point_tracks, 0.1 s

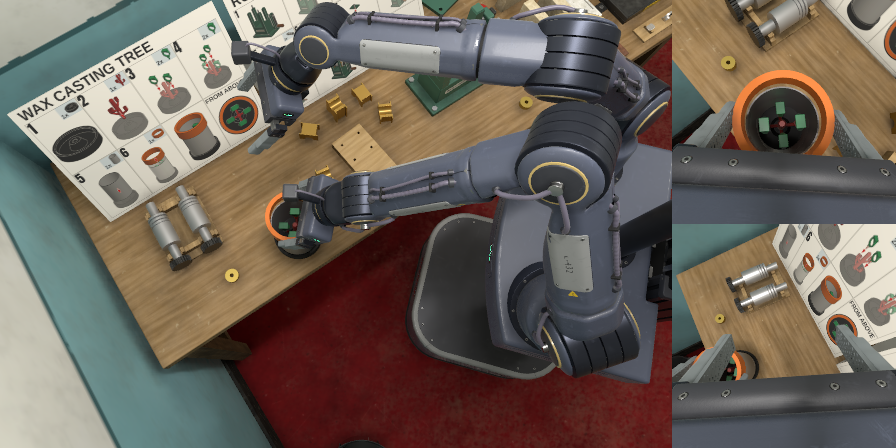R -144 -182 861, -57 33 75, -20 -94 26, 110. L -84 -14 966, -57 11 81, 19 -95 26, 99. Base. Camera 1873, -2 -27 -96
0: (285.3, 76.5, 0.771)
1: (255.9, 150.2, 0.843)
2: (243.8, 81.9, 0.878)
10: (326.0, 206.7, 0.868)
11: (297.4, 186.5, 0.981)
12: (284.2, 245.7, 0.950)
base: (0.000, 0.000, 0.000)

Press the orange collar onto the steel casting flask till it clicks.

0: (285.3, 76.5, 0.771)
1: (255.9, 150.2, 0.843)
2: (243.9, 81.8, 0.878)
10: (326.4, 208.1, 0.871)
11: (298.2, 189.5, 0.984)
12: (284.9, 243.4, 0.955)
